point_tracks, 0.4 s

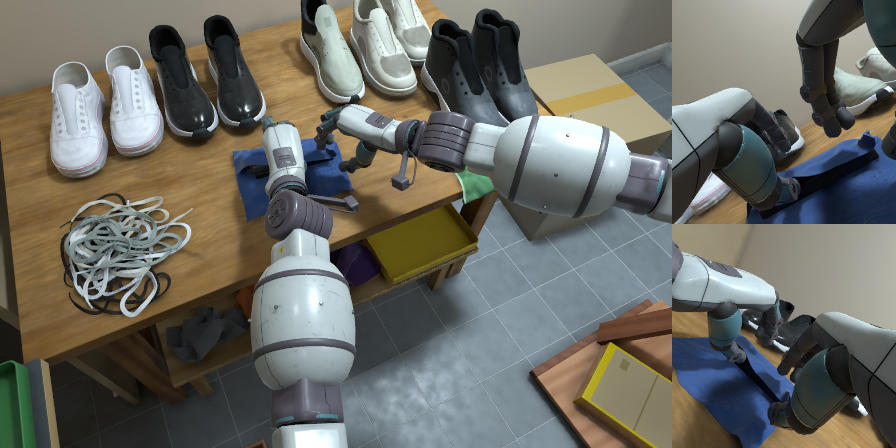R -1 -143 917, -42 30 86, -65 -76 -6, 40, tips 21 28 153, 30 88 155, 6 88 154. L -110 -145 919, -21 -11 97, 22 96 16, 38, tips 21 -29 153, 30 -87 155, 6 -87 155. Base. Camera 1495, 1 -56 -83
0: (362.8, 123.2, 0.814)
1: (344.2, 163.5, 0.918)
2: (324.8, 140.6, 0.915)
3: (0.021, 0.028, 0.153)
4: (0.030, 0.088, 0.155)
5: (0.006, 0.088, 0.154)
10: (286.7, 148.3, 0.803)
11: (283.6, 165.4, 0.924)
12: (276.8, 137.0, 0.915)
13: (0.021, -0.029, 0.153)
14: (0.030, -0.087, 0.155)
15: (0.006, -0.087, 0.155)
base: (0.000, 0.000, 0.000)

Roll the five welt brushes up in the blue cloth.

0: (362.9, 123.2, 0.814)
1: (344.2, 163.6, 0.919)
2: (324.8, 140.7, 0.915)
3: (0.021, 0.027, 0.153)
4: (0.030, 0.088, 0.154)
10: (286.2, 142.5, 0.803)
11: (284.9, 167.0, 0.922)
12: (277.4, 139.3, 0.920)
